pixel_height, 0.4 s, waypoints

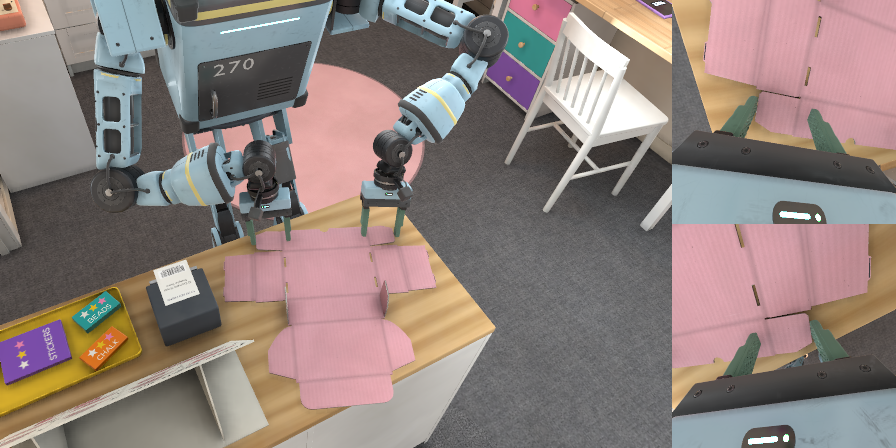R -82 1007 795, 11 97 -20, -99 8 -14, 71. L 179 1005 827, -3 91 -41, -99 -8 -10, 71. Base. Camera 1034, 5 77 64, 100 -7 0

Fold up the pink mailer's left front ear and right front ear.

R275229054499500502499 L375223054500501498499 B500500500
